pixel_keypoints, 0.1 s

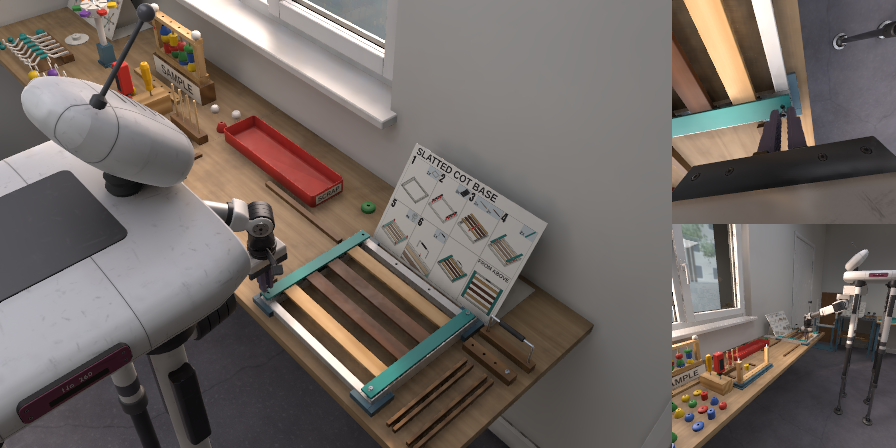R -175 152 1660, 0 73 68, -74 45 -49, 10. Base. Camera 1310, 0 -73 -68

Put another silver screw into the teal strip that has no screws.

R427542502433589501427595503 B500500500
